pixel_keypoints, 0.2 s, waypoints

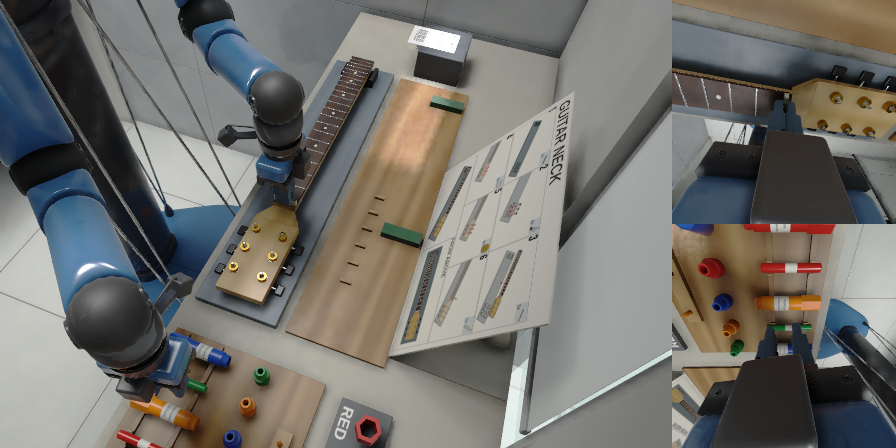R -228 217 643, -3 57 82, -98 -16 7, 23. L -93 -52 854, -4 58 82, -35 76 -55, 5. Base. Camera 742, 3 -57 -82

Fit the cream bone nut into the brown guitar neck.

R307689500 L444389503447464504451452501 B500500500
